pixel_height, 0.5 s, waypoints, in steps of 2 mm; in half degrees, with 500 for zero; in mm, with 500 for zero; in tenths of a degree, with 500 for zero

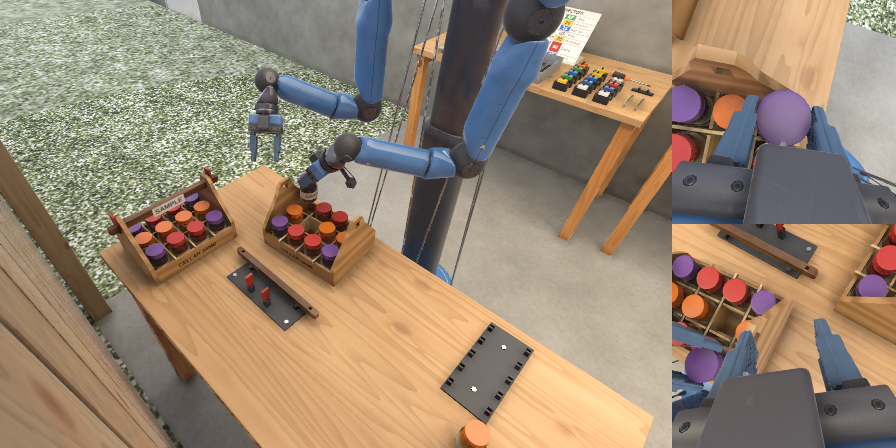R -203 684 998, -3 77 -64, -100 0 5, 57. L -76 757 994, -51 77 39, 61 0 79, 49. Base. Camera 1759, 1 69 72, 100 -1 0

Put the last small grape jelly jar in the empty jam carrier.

R264157538500499500500 L307193469500500500489 B500500500
